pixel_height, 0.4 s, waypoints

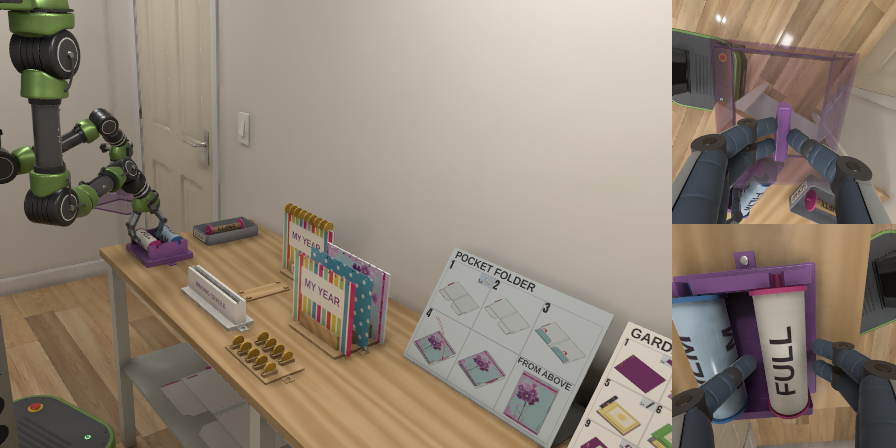R -578 751 1874, -1 100 0, -78 0 -62, 55, tips 0 -36 145, 12 35 147, -12 35 147. L -715 637 2078, 0 100 0, 42 0 91, 8, tips 0 11 146, 12 -14 145, -12 -14 145. Base. Camera 825, 2 34 94, 100 -5 0

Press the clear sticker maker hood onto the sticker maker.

R156218145500506500508t500495500i500504500m500504500 L132182206502517500492t500480490i500516493m500518492 B500500500
